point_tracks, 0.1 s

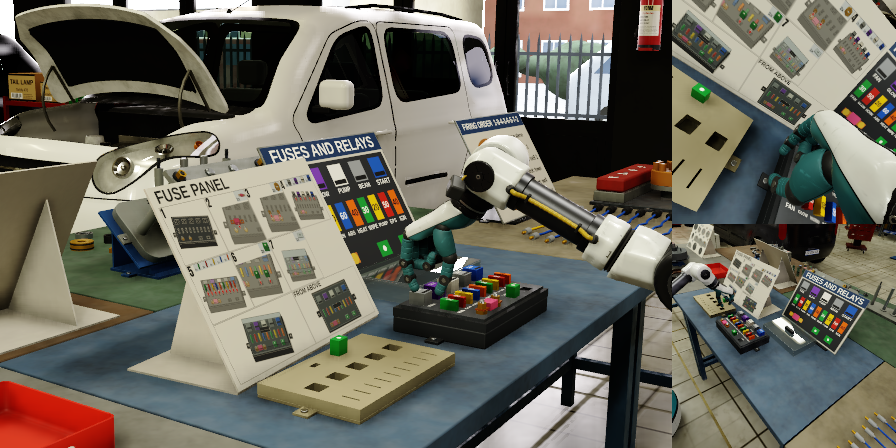R 139 94 1407, -1 98 19, -83 -11 55, 15, tips 15 26 124, 15 68 125, 6 44 74, -10 40 66, -22 39 59. Base. Camera 457, 1 -98 -19
0: (428.3, 206.9, 1.385)
1: (436.3, 286.0, 1.398)
2: (416.0, 282.6, 1.417)
3: (0.015, 0.026, 0.124)
4: (0.015, 0.068, 0.125)
5: (0.006, 0.044, 0.074)
6: (-0.010, 0.040, 0.066)
7: (-0.022, 0.039, 0.059)
base: (0.000, 0.000, 0.000)

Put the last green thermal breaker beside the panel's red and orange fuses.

0: (398.5, 211.3, 1.352)
1: (406.8, 292.2, 1.365)
2: (386.5, 288.6, 1.384)
7: (-0.021, 0.039, 0.059)
